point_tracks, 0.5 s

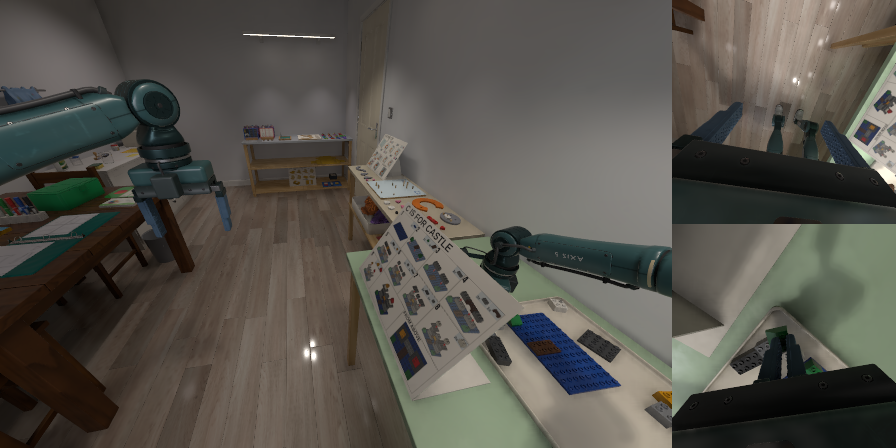R 395 218 611, 0 86 52, 44 -46 77, 9. L -274 5 433, 0 86 51, 98 -9 16, 110. Base. Camera 569, 0 -86 -51
0: (495.8, 269.8, 0.550)
1: (479.9, 306.7, 0.600)
2: (479.3, 298.9, 0.622)
10: (170.2, 163.8, 0.372)
11: (228.9, 222.4, 0.444)
12: (156.1, 228.9, 0.423)
base: (0.000, 0.000, 0.000)

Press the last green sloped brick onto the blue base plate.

0: (513.6, 263.0, 0.512)
1: (493.5, 301.2, 0.567)
2: (495.8, 296.8, 0.580)
10: (170.2, 163.8, 0.372)
11: (228.9, 222.4, 0.444)
12: (156.0, 228.9, 0.423)
